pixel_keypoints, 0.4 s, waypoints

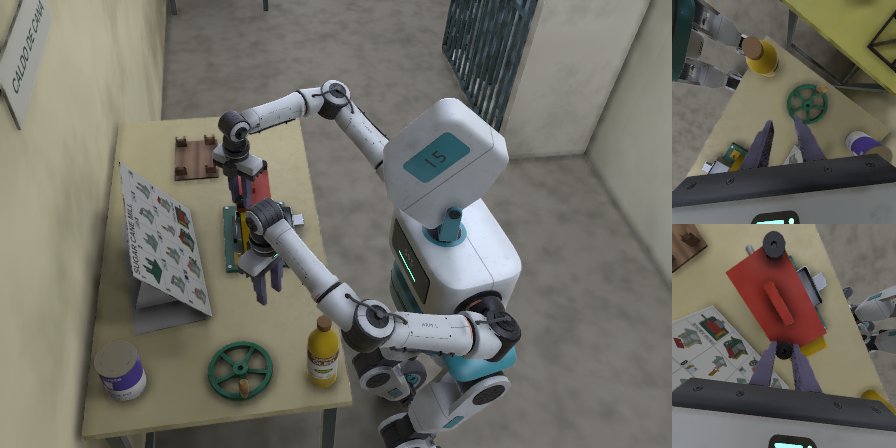R -262 -67 1724, -4 68 74, 87 39 -31, 27. L -155 159 1442, -4 68 74, -62 56 -55, 39. Base. Camera 2251, 4 -68 -73

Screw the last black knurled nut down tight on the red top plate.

R402415500401458501409469499 L431552500 B500500500
